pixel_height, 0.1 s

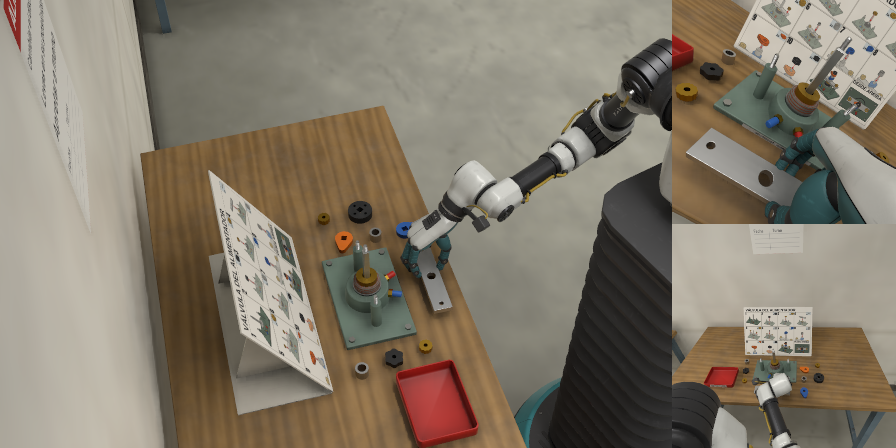R 119 1530 1234, 3 99 -14, -97 0 -23, 34, tips 15 22 124, 23 72 125, 6 71 125, -10 43 56, -22 42 51. Base. Camera 1562, -4 74 67, 100 5 0

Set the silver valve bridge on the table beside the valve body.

R427271018500500500485t504531490i499484496m500485495r500500500l500500500 B500500500
